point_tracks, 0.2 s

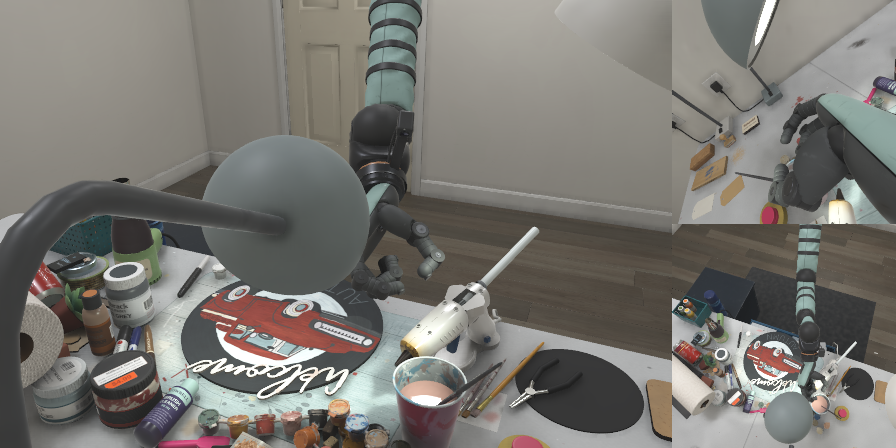R 84 67 580, 58 69 -43, -81 45 -36, 14, tips 15 26 108, 23 66 110, 5 44 74, -11 40 66, -27 38 59. Base. Camera 503, -3 -90 -43
0: (347.6, 209.5, 0.632)
1: (427.1, 279.5, 0.586)
2: (402.7, 295.5, 0.574)
3: (0.015, 0.026, 0.108)
4: (0.023, 0.066, 0.110)
5: (0.005, 0.044, 0.074)
6: (-0.011, 0.040, 0.066)
7: (-0.027, 0.038, 0.059)
base: (0.000, 0.000, 0.000)

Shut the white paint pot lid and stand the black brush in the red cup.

0: (341.3, 202.2, 0.637)
1: (420.0, 270.8, 0.591)
2: (395.7, 286.5, 0.579)
5: (0.005, 0.044, 0.075)
